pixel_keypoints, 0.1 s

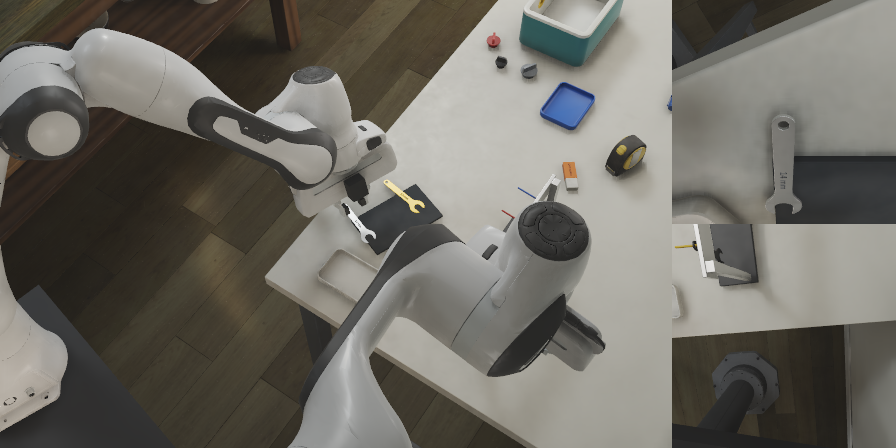R 228 124 1063, 6 42 90, 75 58 -32, 80. L 31 -37 1550, 24 74 63, 85 -48 23, 26. Camera 1347, -7 -53 -84

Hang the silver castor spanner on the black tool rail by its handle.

R691595500 L501396503527464503507481503
